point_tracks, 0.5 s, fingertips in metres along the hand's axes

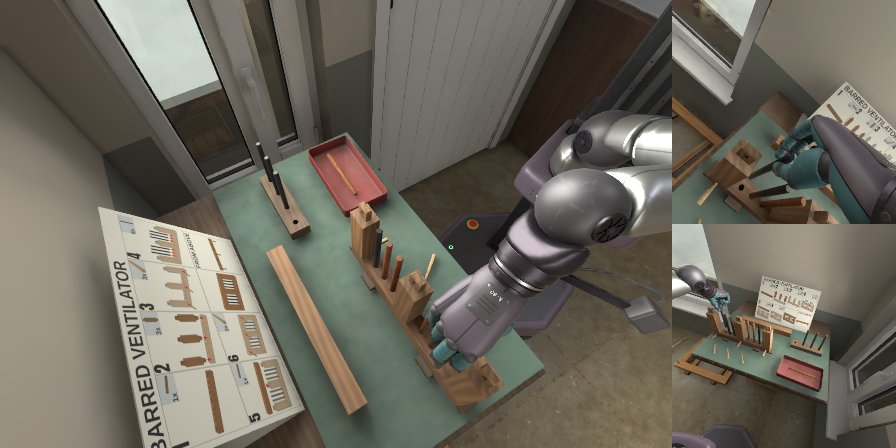R 172 171 455, 5 56 82, -78 54 -32, 3, tips 16 40 124, 21 58 124, 3 58 122, -10 40 66, -21 39 59. Base. Camera 707, -6 -52 -85
0: (489.8, 319.0, 0.356)
1: (465.6, 342.1, 0.459)
2: (454.8, 352.9, 0.451)
3 thumb: (0.016, 0.040, 0.124)
4 index: (0.021, 0.058, 0.124)
5 middle: (0.003, 0.058, 0.122)
6 ring: (-0.010, 0.040, 0.066)
7 little: (-0.021, 0.039, 0.059)
base: (0.000, 0.000, 0.000)

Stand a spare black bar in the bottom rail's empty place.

0: (500.5, 312.8, 0.369)
1: (474.4, 336.9, 0.471)
2: (465.2, 346.2, 0.465)
3 thumb: (0.017, 0.049, 0.121)
4 index: (0.021, 0.054, 0.122)
5 middle: (0.004, 0.054, 0.120)
6 ring: (-0.009, 0.040, 0.066)
7 little: (-0.021, 0.039, 0.060)
